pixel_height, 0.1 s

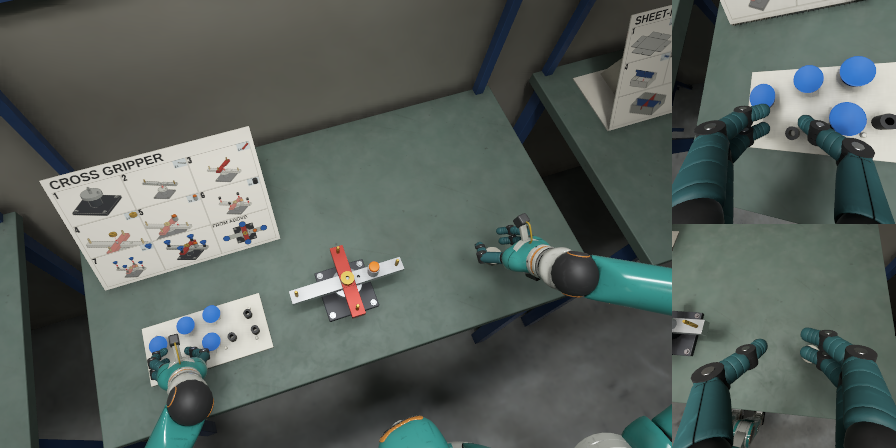R 331 938 387, -26 78 56, 90 0 43, 36, tips 0 -27 146, 12 26 146, -12 26 147. L -323 1049 175, -39 80 46, 91 26 32, 30, tips 0 24 145, 12 -23 147, -12 -23 147. Base. Camera 1108, 1 91 41, 100 -1 0

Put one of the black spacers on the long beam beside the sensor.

R492241170500500500501t500500500i500500500m500500500 L181358049500499500491t500497500i500504500m500504500 B500500500
